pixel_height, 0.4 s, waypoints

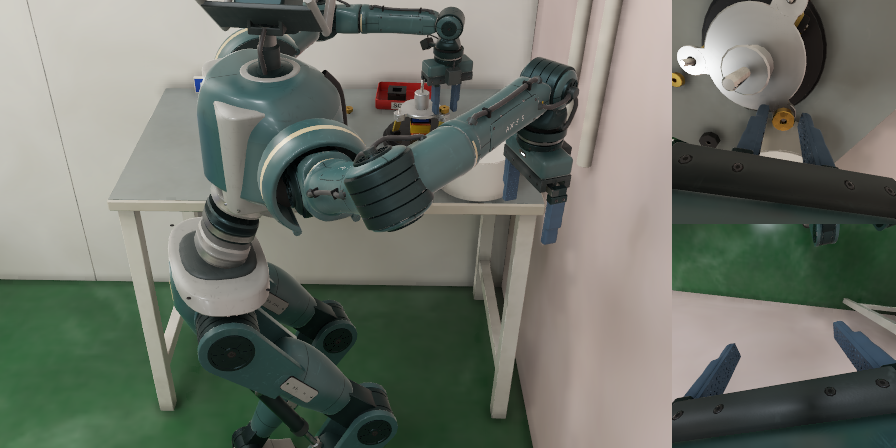R 275 662 970, 0 100 0, -29 0 96, 110. L 244 855 1710, 0 100 1, 96 0 29, 36. Base. Camera 977, -1 57 82, 100 2 0

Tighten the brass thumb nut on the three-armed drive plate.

R528212316 L444106123500398499500 B500500500
